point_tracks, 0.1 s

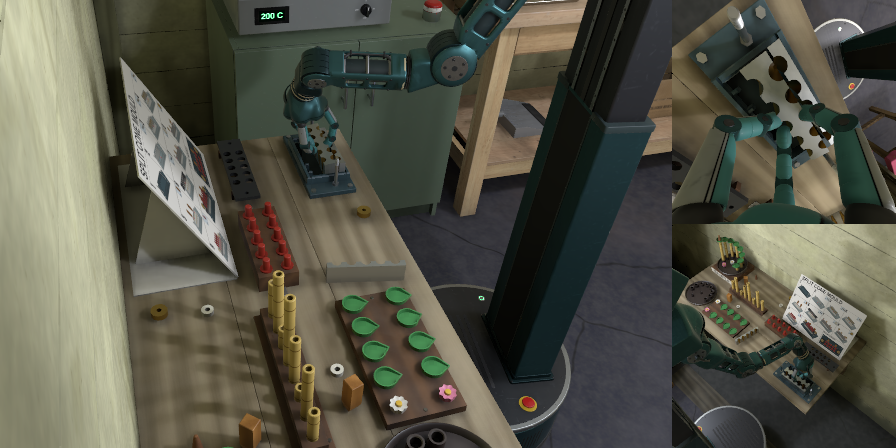R -48 -179 1558, 16 69 70, 70 43 -58, 16, tips 0 -12 148, 22 13 153, -10 6 148. Base. Camera 1741, 6 -77 -64
0: (303.5, 101.4, 1.474)
1: (308.5, 141.6, 1.569)
2: (319.1, 147.3, 1.548)
3: (0.000, -0.012, 0.148)
4: (0.022, 0.013, 0.153)
5: (-0.010, 0.006, 0.148)
base: (0.000, 0.000, 0.000)

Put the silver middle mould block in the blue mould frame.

0: (303.0, 102.0, 1.481)
1: (311.0, 144.3, 1.569)
2: (317.3, 147.3, 1.556)
3: (0.000, -0.005, 0.144)
4: (-0.004, -0.003, 0.139)
5: (0.003, -0.001, 0.140)
